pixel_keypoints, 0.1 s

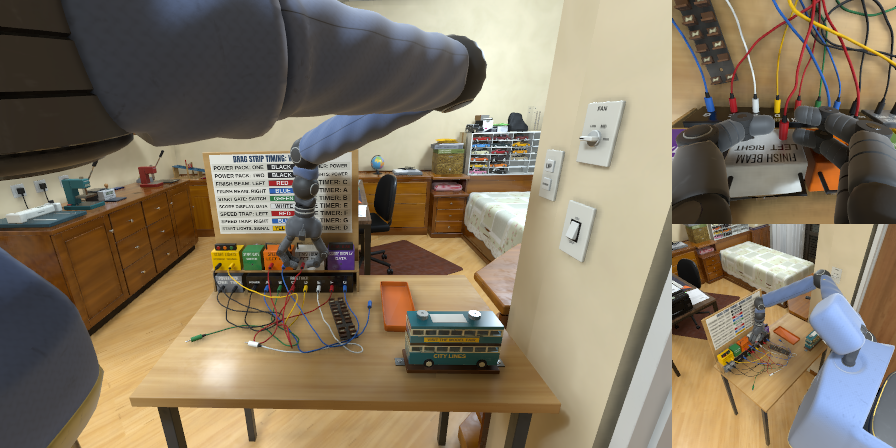R -108 134 997, -8 92 39, -100 -9 0, 21, tips 0 -22 158, 15 21 160, -15 21 160. Base. Camera 556, -2 -95 -31

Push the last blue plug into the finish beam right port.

R470504474474557477464555477t500505498i500496498m500497498 B500500500
